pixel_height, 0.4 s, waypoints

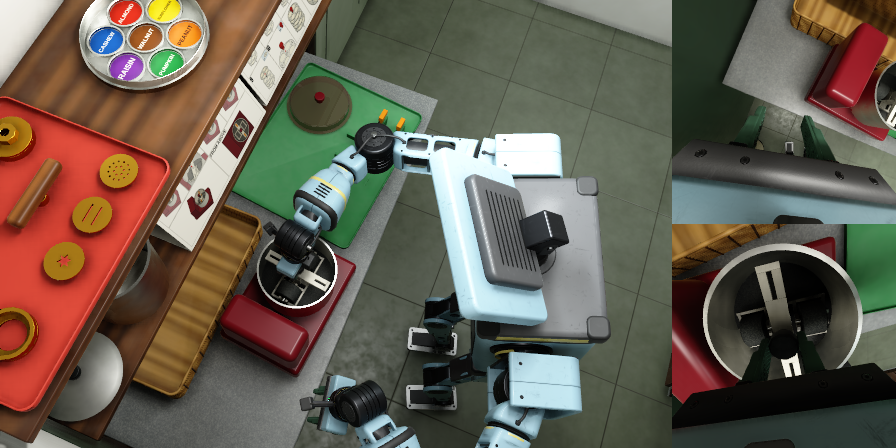R -54 1598 528, 1 100 0, 47 -1 88, 36. L -2 1477 170, -43 90 8, 20 1 98, 50. Base. Camera 1797, 3 93 38, 100 -3 0

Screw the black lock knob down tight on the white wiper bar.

R296267200501600501490 L315405320 B500500500
